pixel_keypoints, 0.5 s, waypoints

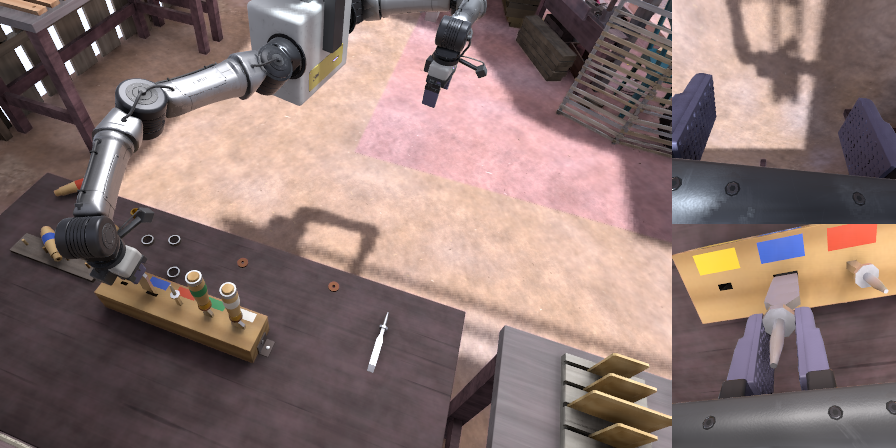R -428 100 888, 1 45 90, 94 30 -16, 19. L 286 -376 1210, -6 61 79, -49 67 -56, 94. Base. Camera 983, 6 -61 -79

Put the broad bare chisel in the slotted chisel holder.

R269543507291571506303578508 L609244500 B500500500
